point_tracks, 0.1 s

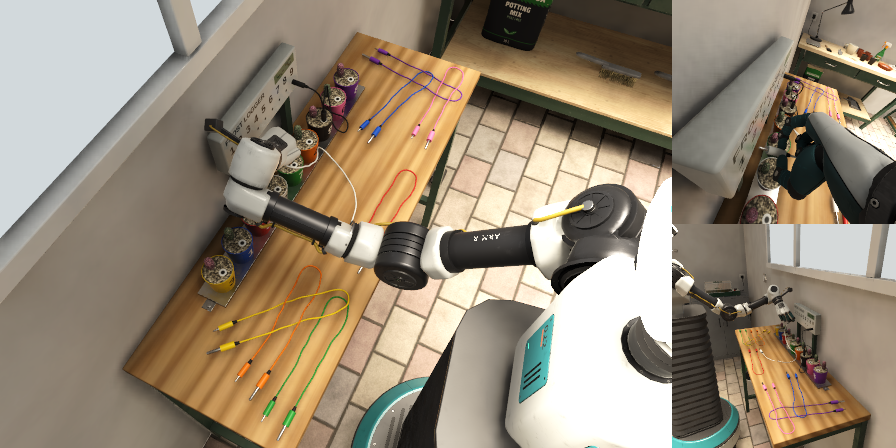R -149 -137 1111, -28 29 92, 53 -75 40, 0, tips 18 35 107, 25 54 108, 6 45 63, -10 44 55, -22 42 50. Base. Camera 1064, -1 -51 -86
0: (275.0, 133.3, 1.001)
1: (262.3, 161.8, 1.107)
2: (267.8, 155.2, 1.115)
3: (0.018, 0.035, 0.107)
4: (0.025, 0.054, 0.108)
5: (0.006, 0.045, 0.063)
6: (-0.010, 0.044, 0.055)
7: (-0.022, 0.042, 0.050)
base: (0.000, 0.000, 0.000)

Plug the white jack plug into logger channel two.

0: (274.3, 133.1, 1.001)
1: (261.7, 161.5, 1.107)
2: (267.2, 154.9, 1.115)
3: (0.022, 0.045, 0.101)
4: (0.021, 0.045, 0.103)
6: (-0.011, 0.044, 0.055)
7: (-0.022, 0.042, 0.051)
